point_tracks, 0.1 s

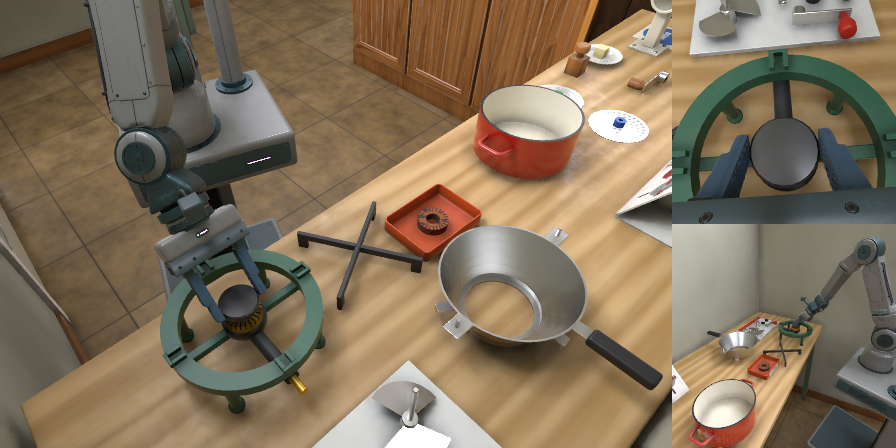R -136 104 653, 45 87 22, -76 50 -42, 57. Camera 657, -4 -68 -73
0: (192.3, 223.0, 0.627)
1: (259.7, 282.9, 0.669)
2: (212.6, 314.3, 0.636)

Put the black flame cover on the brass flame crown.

0: (194.0, 227.8, 0.633)
1: (257.8, 288.8, 0.673)
2: (217.4, 315.9, 0.645)
